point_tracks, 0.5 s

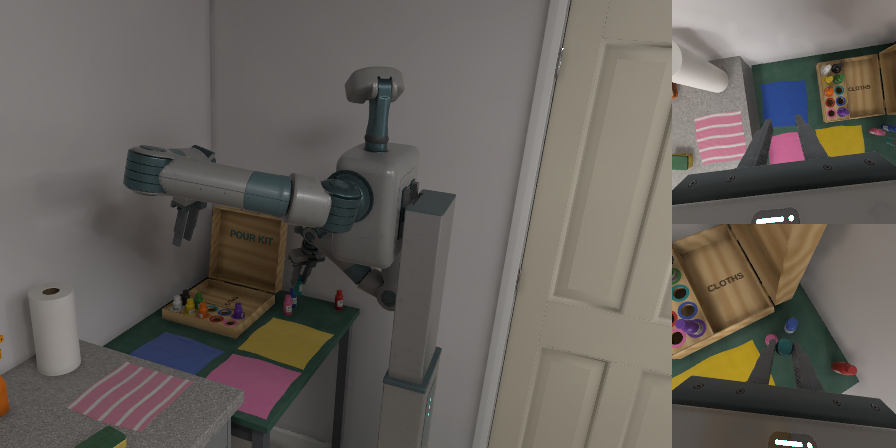R -140 214 2144, -28 72 64, 85 -13 51, 30. L -458 44 1707, -30 86 41, 36 -29 88, 42. Base. Camera 1073, 6 -94 -34
0: (305.4, 258.4, 2.067)
1: (291.7, 281.4, 2.131)
2: (303.5, 278.9, 2.157)
10: (189.5, 202.5, 1.658)
11: (187.7, 234.5, 1.735)
12: (175.1, 241.1, 1.679)
base: (0.000, 0.000, 0.000)

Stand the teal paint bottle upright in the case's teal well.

0: (273.5, 257.2, 2.038)
1: (258.5, 282.2, 2.088)
2: (267.9, 278.4, 2.122)
10: (189.3, 202.5, 1.658)
11: (187.6, 234.5, 1.735)
12: (175.0, 241.1, 1.680)
